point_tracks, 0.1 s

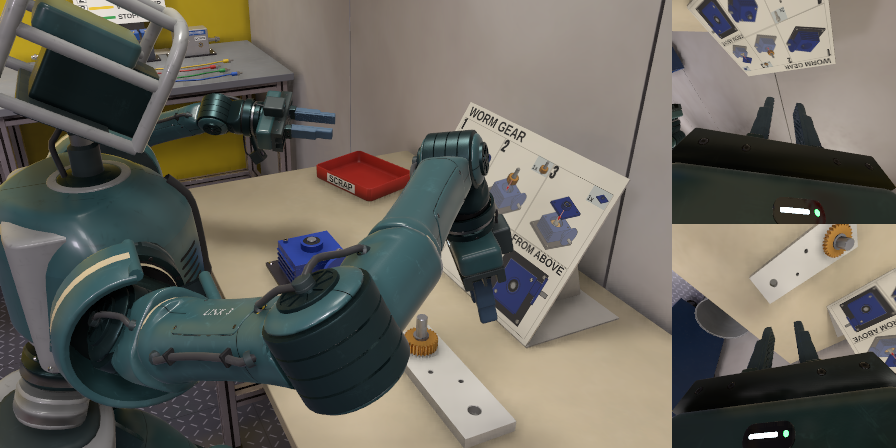R 182 97 814, 28 79 55, -9 -55 83, 28. L -16 -179 1201, 99 11 -8, 14 -80 59, 28. Base. Camera 666, -2 -88 -47
0: (465.9, 225.0, 0.748)
1: (487.5, 314.3, 0.794)
2: (476.9, 288.8, 0.834)
10: (261.9, 118.2, 1.210)
11: (328.4, 115.5, 1.215)
12: (324.5, 134.3, 1.187)
base: (0.000, 0.000, 0.000)

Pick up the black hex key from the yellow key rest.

0: (476.0, 269.1, 0.716)
1: (502.5, 357.0, 0.763)
2: (493.4, 327.1, 0.802)
10: (269.5, 139.5, 1.216)
11: (331.8, 124.2, 1.182)
12: (328.0, 147.7, 1.164)
